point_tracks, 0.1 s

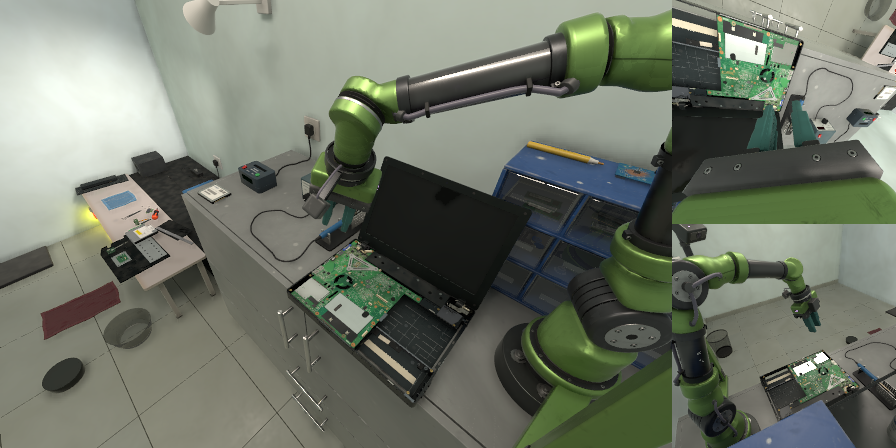R 2 -9 510, -12 55 83, -94 -33 8, 24. Camera 557, 0 -77 -63
0: (346.5, 170.2, 0.410)
1: (347.9, 222.0, 0.508)
2: (324.4, 213.7, 0.511)

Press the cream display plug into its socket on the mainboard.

0: (354.4, 186.9, 0.447)
1: (351.9, 225.0, 0.554)
2: (329.9, 218.2, 0.553)
